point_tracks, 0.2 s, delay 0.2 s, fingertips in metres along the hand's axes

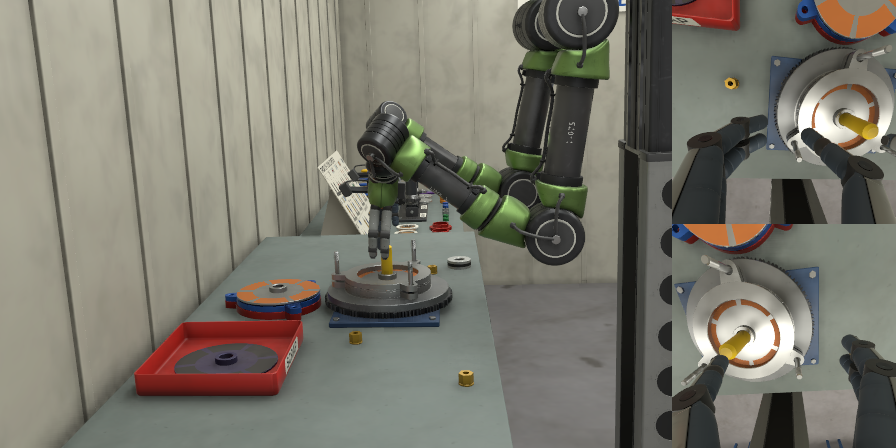R 116 3 1725, 5 98 17, 14 -17 97, 124, tips 0 -71 146, 12 70 147, -12 70 147. L 87 45 1530, -3 96 28, 14 -27 95, 36, tips 0 28 145, 12 -26 146, -12 -26 147. Base. Camera 519, -6 -98 -20
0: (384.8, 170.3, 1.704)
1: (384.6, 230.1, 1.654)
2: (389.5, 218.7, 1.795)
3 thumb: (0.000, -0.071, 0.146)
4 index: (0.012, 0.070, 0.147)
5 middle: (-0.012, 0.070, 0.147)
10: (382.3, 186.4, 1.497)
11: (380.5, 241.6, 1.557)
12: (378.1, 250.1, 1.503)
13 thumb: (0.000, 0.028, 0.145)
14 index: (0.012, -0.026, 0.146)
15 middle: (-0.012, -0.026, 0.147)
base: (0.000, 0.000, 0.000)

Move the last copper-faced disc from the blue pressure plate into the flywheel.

0: (355.6, 172.8, 1.693)
1: (354.1, 231.7, 1.663)
2: (362.2, 222.4, 1.767)
3 thumb: (0.000, -0.052, 0.146)
4 index: (0.012, 0.052, 0.147)
5 middle: (-0.012, 0.049, 0.147)
10: (339.9, 189.3, 1.495)
11: (341.4, 244.8, 1.554)
12: (337.7, 253.3, 1.500)
13 thumb: (0.000, 0.028, 0.146)
15 middle: (-0.012, -0.027, 0.147)
